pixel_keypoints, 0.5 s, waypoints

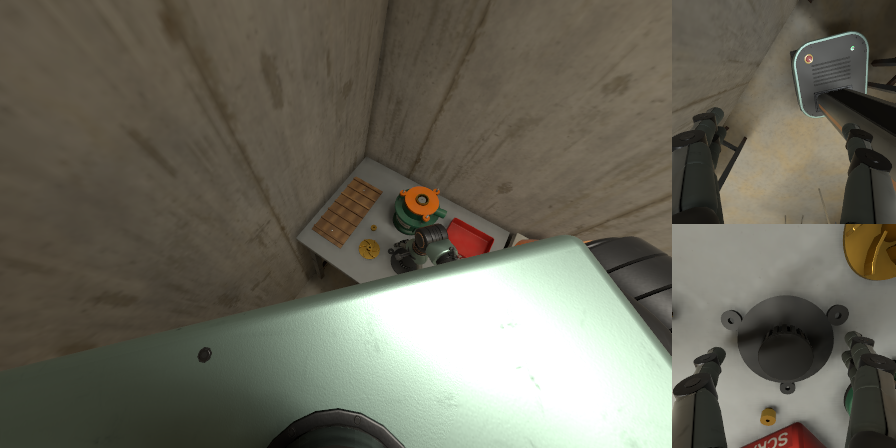R 276 141 859, 0 44 90, -36 -84 41, 126, tips 0 -75 145, 12 74 147, -12 74 146. L -272 450 686, 0 44 90, 100 4 -2, 126, tips 0 75 146, 12 -74 147, -12 -74 147. Base. Camera 867, 0 -44 -90

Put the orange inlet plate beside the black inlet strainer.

R587498328587550347563494356t500500500i500500500m500499501 L394728500t500500500i500500500m500500500 B500500500
